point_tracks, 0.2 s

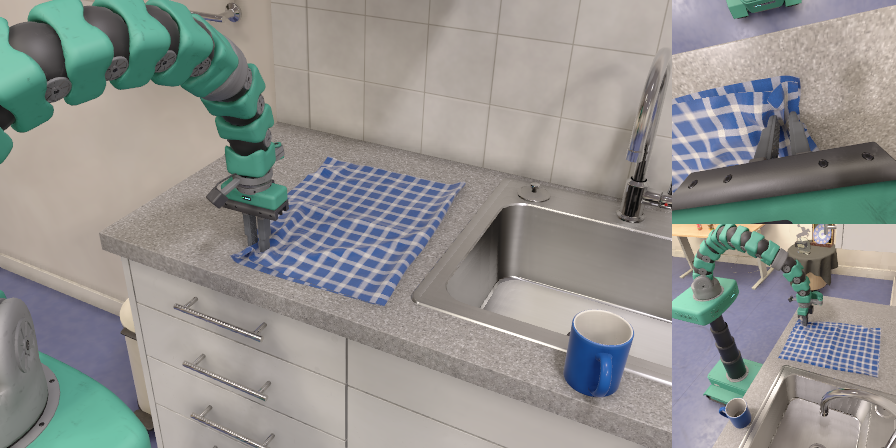R -141 34 1303, 2 85 53, -89 -23 39, 14. Camera 713, -1 -86 -51
0: (252.5, 184.2, 1.239)
1: (265.7, 244.1, 1.296)
2: (249.7, 239.6, 1.309)

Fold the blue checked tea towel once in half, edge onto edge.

0: (254.8, 185.9, 1.238)
1: (271.9, 247.0, 1.291)
2: (248.8, 240.8, 1.311)
